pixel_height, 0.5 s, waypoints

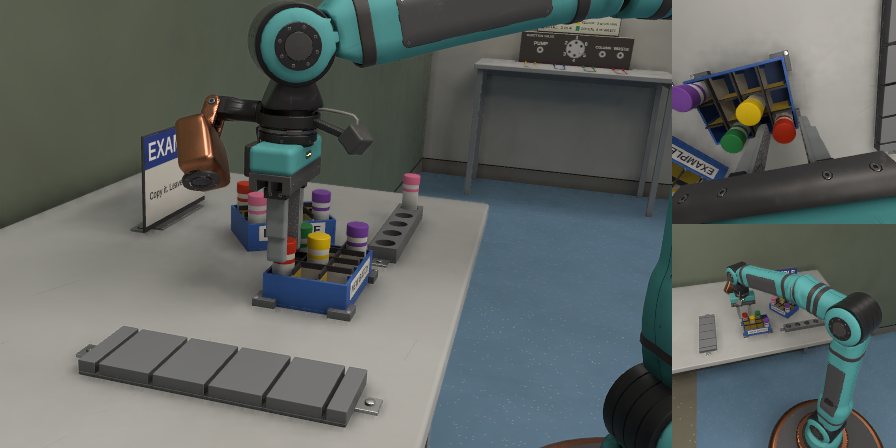R -44 272 793, 0 100 0, -26 0 -96, 39. Camera 342, 2 29 96, 100 -6 0

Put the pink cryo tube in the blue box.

R285226091
